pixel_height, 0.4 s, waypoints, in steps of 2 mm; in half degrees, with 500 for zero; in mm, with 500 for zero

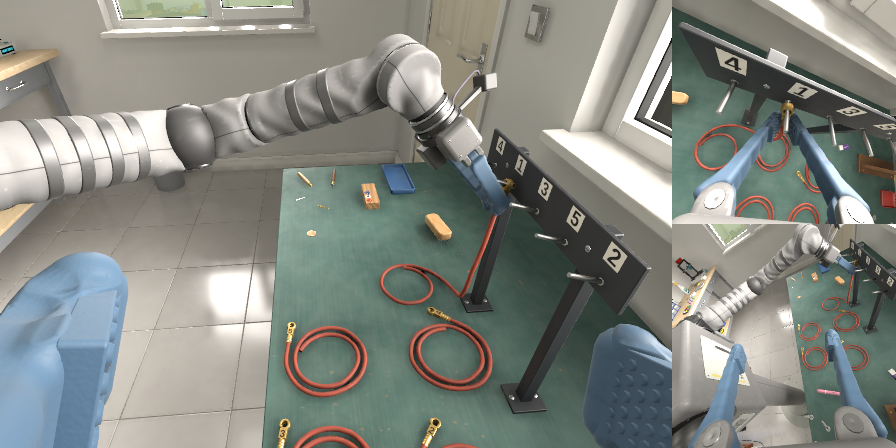R 15 80 50, -23 53 82, 95 28 9, 124. L 247 325 498, 65 76 -9, 17 -25 -95, 8. Camera 1373, -1 59 81, 100 1 0

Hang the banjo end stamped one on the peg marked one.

L494201524500500500515
